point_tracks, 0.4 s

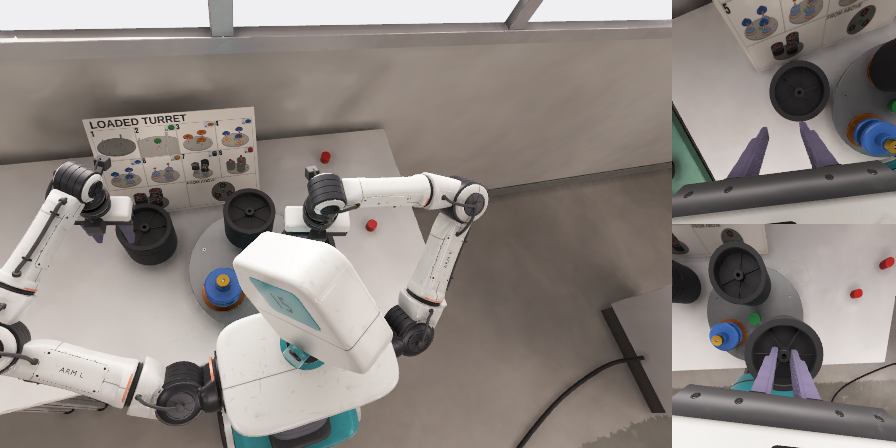R -68 54 982, -20 42 89, 98 1 21, 23. L -519 30 985, -21 41 89, 97 1 22, 57. Base. Camera 1196, 20 -41 -89
0: (313.8, 224.8, 0.875)
1: (296.9, 245.8, 0.978)
2: (315.2, 245.9, 0.987)
10: (99.6, 214.0, 0.879)
11: (132.1, 236.0, 0.994)
12: (96.3, 235.8, 0.977)
base: (0.000, 0.000, 0.000)

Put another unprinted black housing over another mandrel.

0: (311.3, 224.9, 0.873)
1: (299.1, 245.8, 0.977)
2: (307.6, 245.9, 0.982)
10: (99.8, 213.8, 0.878)
11: (132.3, 235.9, 0.993)
12: (96.5, 235.6, 0.976)
